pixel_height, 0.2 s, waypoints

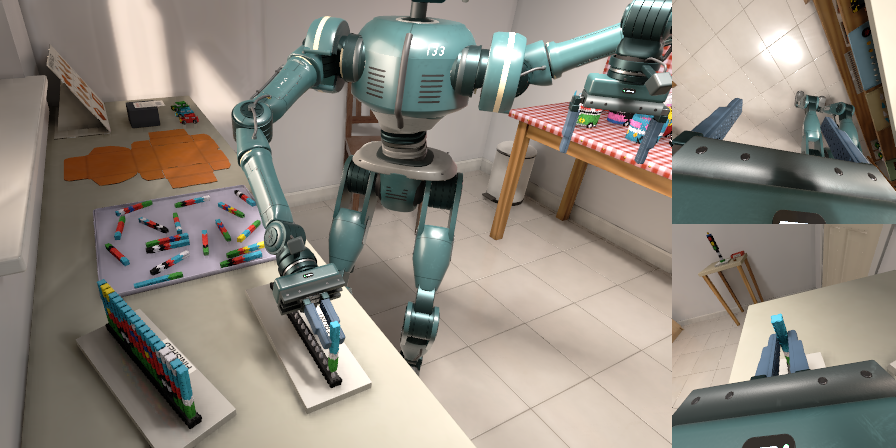R 17 517 515, 44 33 -84, -89 0 -46, 13. L 473 266 729, 0 100 0, -95 0 30, 110. Base. Camera 628, 2 51 86, 100 -4 0

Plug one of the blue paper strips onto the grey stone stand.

R331339105500500500496 L601149361 B500500500
